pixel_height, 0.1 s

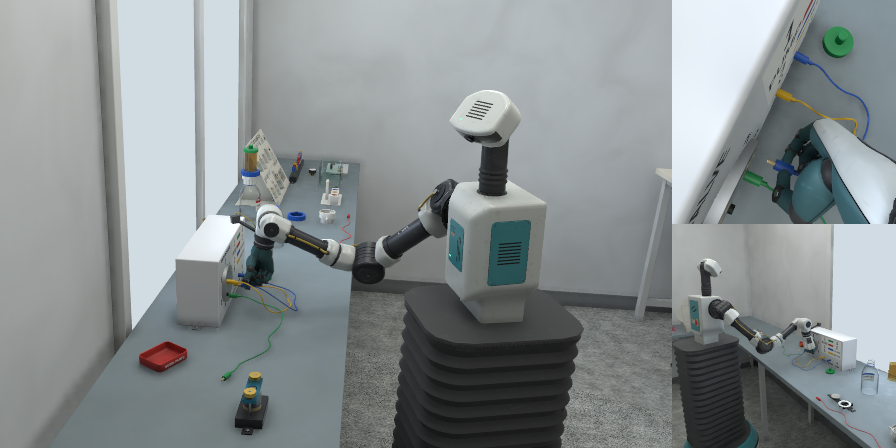R -221 824 1818, -29 75 -60, 8 64 76, 0, tips 17 37 105, 19 57 107, 6 45 63, -10 43 56, -22 42 51. Base. Camera 896, 2 32 95, 100 -5 0

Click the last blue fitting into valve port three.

R241288071501501500500t504526481i506473478m500500500r500500500l501499501 B500500500
